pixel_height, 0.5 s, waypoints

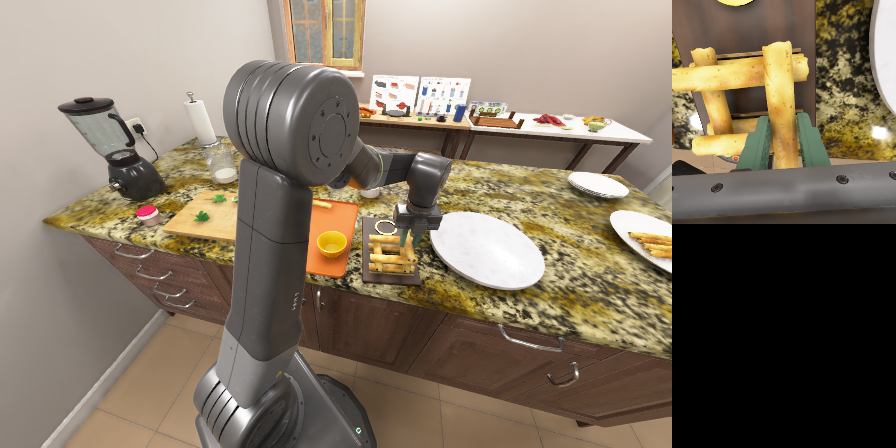R 208 472 443, 0 100 0, 100 0 -8, 25. Base. Head -42 42. Camera 643, 0 67 74, 100 0 0

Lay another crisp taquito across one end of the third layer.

R407243163500500500507 B500500500
